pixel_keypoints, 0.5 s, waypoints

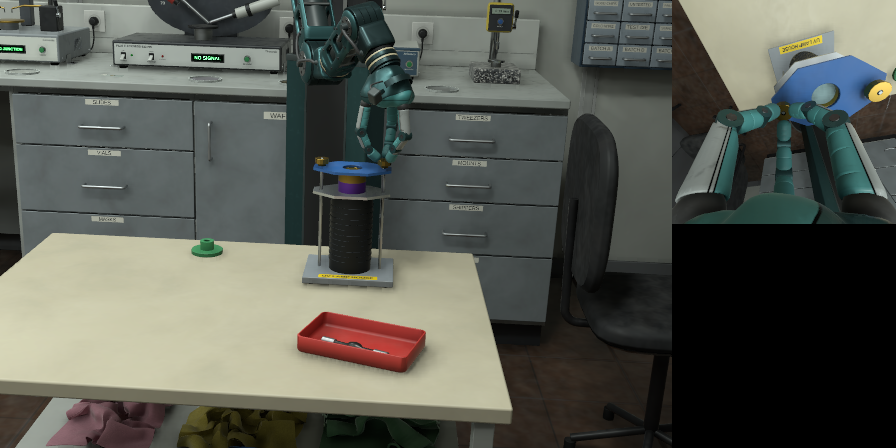R 90 -131 1629, -3 95 31, -67 -25 70, 14, tips 0 -14 152, 14 8 153, -14 8 152. Base. Camera 602, 3 -95 -30

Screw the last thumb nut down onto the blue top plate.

R550298500555395509540395491t500499501i500500500m501499500 B500500500
